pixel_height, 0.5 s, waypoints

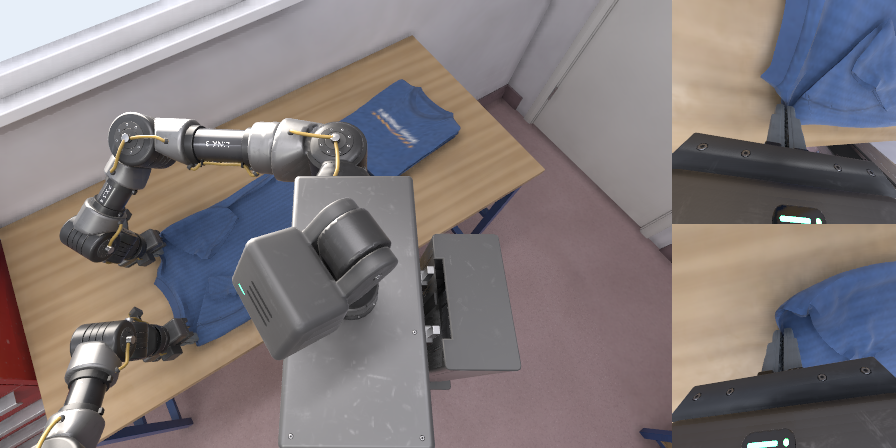R -517 992 364, -1 97 25, 85 -12 51, 3. L -384 994 131, 25 96 16, 81 -30 51, 2. Base. Camera 1021, -2 91 41, 100 2 0

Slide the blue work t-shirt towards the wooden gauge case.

R140260025501501495502 L174348023502500496498 B500500500
